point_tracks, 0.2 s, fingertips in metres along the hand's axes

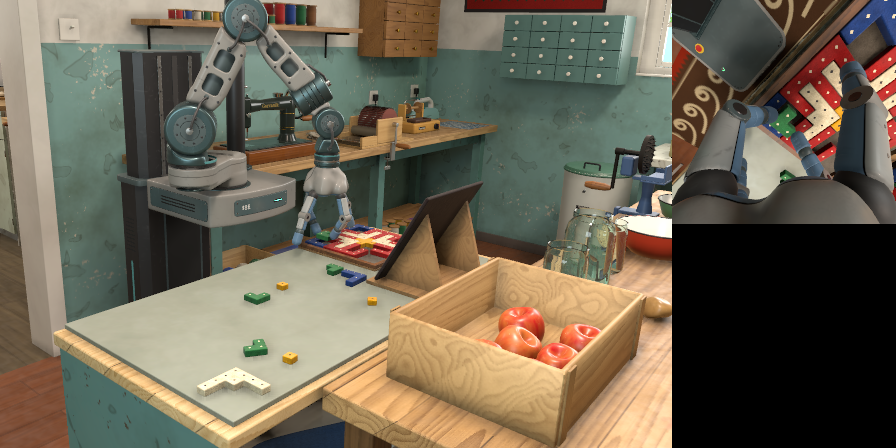R -26 16 1554, -3 96 28, 77 20 -60, 32, tips 0 -24 157, 99 0 155, 0 27 157, -99 0 156. Base. Camera 507, 3 -96 -28
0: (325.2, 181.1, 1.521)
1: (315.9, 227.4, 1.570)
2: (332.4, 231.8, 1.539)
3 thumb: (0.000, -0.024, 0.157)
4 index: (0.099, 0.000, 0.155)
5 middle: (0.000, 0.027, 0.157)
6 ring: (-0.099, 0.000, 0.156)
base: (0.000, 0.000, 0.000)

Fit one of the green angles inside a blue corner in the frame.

0: (325.3, 182.5, 1.521)
1: (318.2, 229.5, 1.565)
2: (330.1, 232.6, 1.543)
3 thumb: (0.000, -0.019, 0.155)
4 index: (0.099, 0.000, 0.156)
5 middle: (0.000, 0.018, 0.154)
